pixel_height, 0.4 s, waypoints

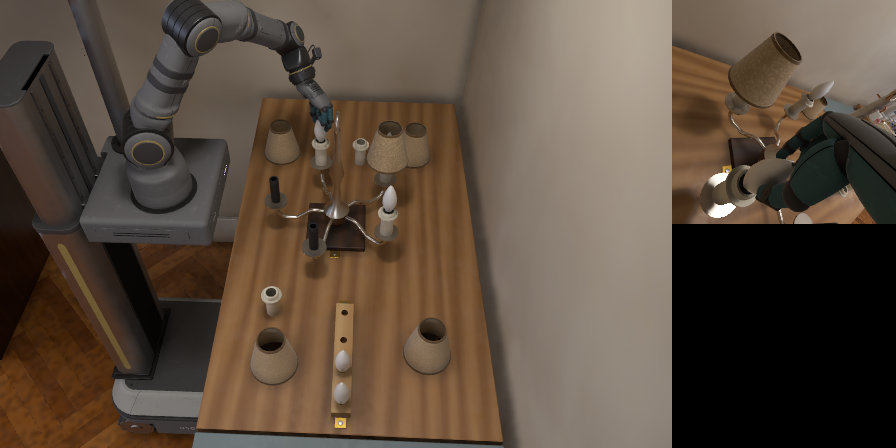R -31 935 1135, 1 100 0, 62 0 -79, 20, tips 13 16 105, 13 59 105, 6 38 58. Base. Camera 1165, 0 76 65, 100 -1 0

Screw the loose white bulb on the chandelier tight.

R320123230500500500486t489511500i512489499m500500499 B500500500
